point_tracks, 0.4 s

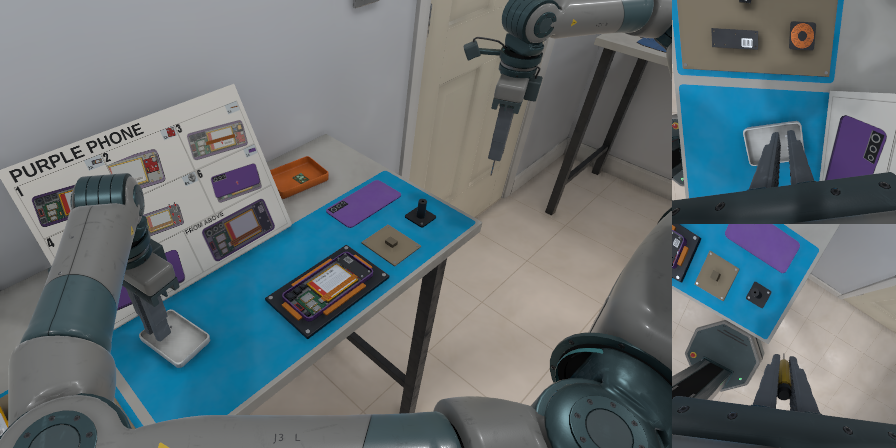R 318 -145 997, 0 75 66, 41 -60 69, 14. L -288 167 812, 0 75 66, -82 -38 43, 13. Base. Camera 1545, 0 -75 -66
0: (509.9, 93.9, 0.918)
1: (494.2, 154.1, 0.986)
2: (497.4, 145.5, 1.009)
10: (136.4, 275.9, 0.733)
11: (149.4, 322.2, 0.819)
12: (162.9, 331.6, 0.805)
base: (0.000, 0.000, 0.000)

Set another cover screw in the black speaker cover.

0: (510.0, 93.8, 0.918)
1: (495.0, 152.3, 0.991)
2: (496.9, 147.2, 1.004)
10: (136.1, 276.4, 0.734)
11: (148.5, 322.6, 0.820)
12: (162.0, 332.1, 0.806)
